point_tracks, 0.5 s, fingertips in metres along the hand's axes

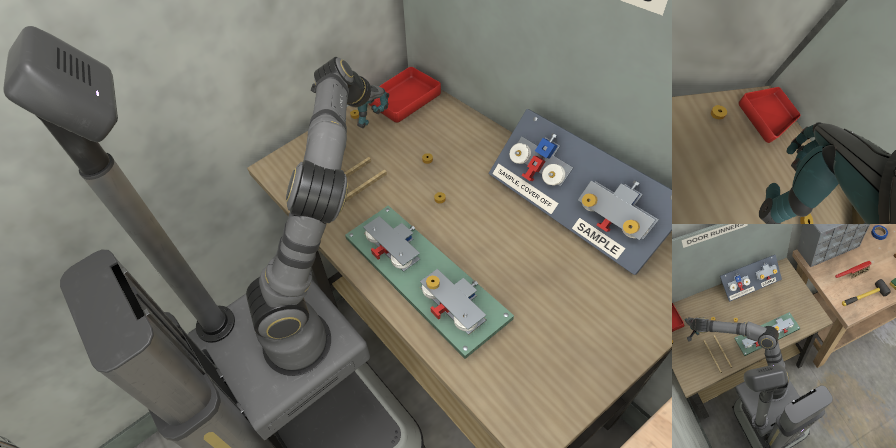R 91 -250 1226, 17 62 76, 68 -64 36, 29, tips 13 11 91, 13 68 91, 6 37 62. Base. Camera 891, -17 -61 -77
0: (367.2, 74.9, 1.135)
1: (366.9, 123.3, 1.218)
2: (380.3, 111.8, 1.235)
3 thumb: (0.013, 0.011, 0.091)
4 index: (0.013, 0.068, 0.091)
5 middle: (0.006, 0.037, 0.062)
base: (0.000, 0.000, 0.000)

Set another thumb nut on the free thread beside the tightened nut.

0: (346.2, 61.0, 1.234)
1: (351.8, 107.3, 1.312)
2: (355.0, 95.0, 1.340)
4 index: (0.013, 0.067, 0.091)
5 middle: (0.006, 0.037, 0.061)
